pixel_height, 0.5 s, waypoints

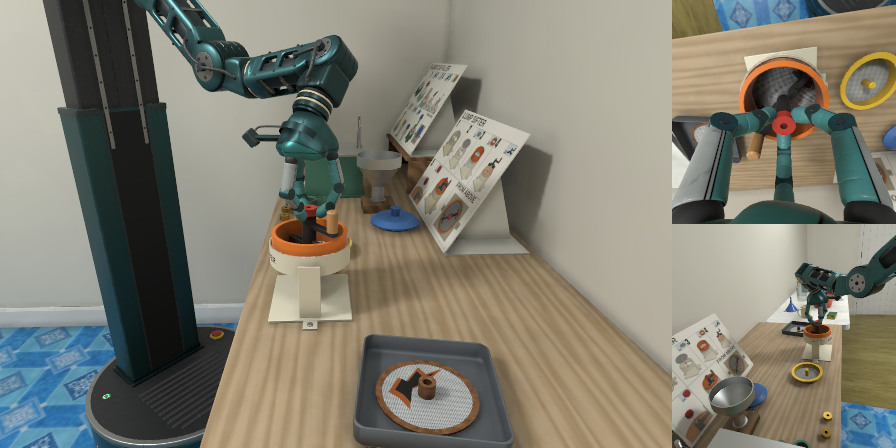R -46 242 687, 0 100 0, 58 0 82, 20, tips 0 -19 151, 16 9 150, -16 9 151. Base. Camera 412, 0 36 93, 100 0 0

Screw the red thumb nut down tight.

R308208171500536500485t500528483i468480474m531481476 B500500500
